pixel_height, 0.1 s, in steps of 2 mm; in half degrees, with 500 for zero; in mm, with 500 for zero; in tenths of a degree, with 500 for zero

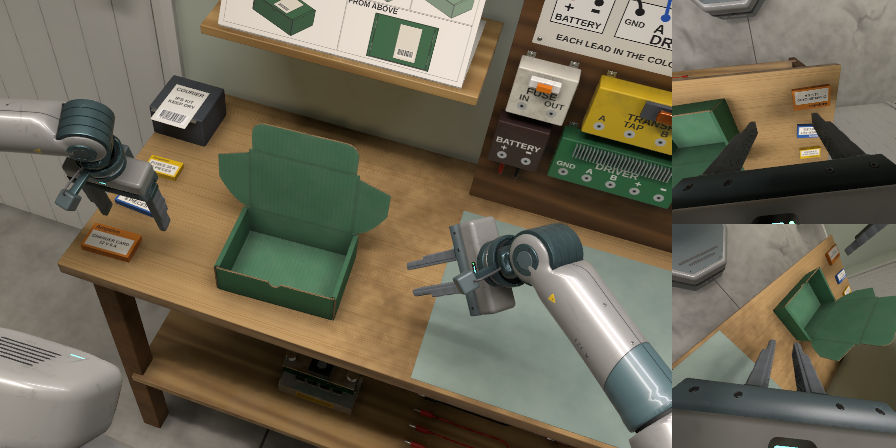R 176 930 653, -48 79 39, -25 -55 80, 30. L -296 977 801, 6 97 23, -96 0 28, 96. Base. Camera 1869, 4 78 63, 100 -5 0

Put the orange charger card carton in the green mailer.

R419277469 L114217432498500500512 B500500500
